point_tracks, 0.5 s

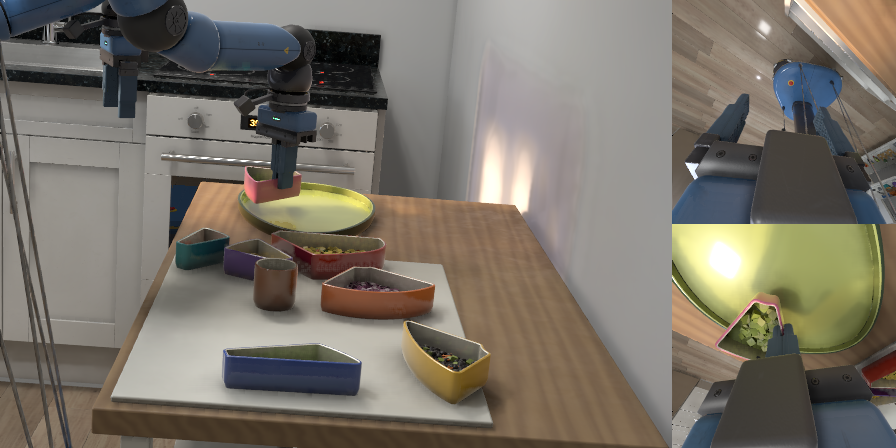R -90 -73 1888, -8 96 27, 75 24 -62, 3. L -379 -207 1954, -8 96 27, 43 27 -86, 94. Base. Camera 505, 8 -96 -27
0: (286.6, 109.3, 1.856)
1: (276.6, 178.0, 1.895)
2: (286.4, 181.0, 1.881)
10: (119.7, 35.2, 1.922)
11: (126.4, 110.5, 1.904)
12: (109.6, 98.6, 2.003)
base: (0.000, 0.000, 0.000)

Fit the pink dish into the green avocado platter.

0: (284.3, 124.4, 1.862)
1: (275.0, 192.8, 1.901)
2: (283.4, 195.4, 1.889)
10: (119.6, 35.2, 1.921)
11: (126.4, 110.4, 1.904)
12: (109.5, 98.5, 2.003)
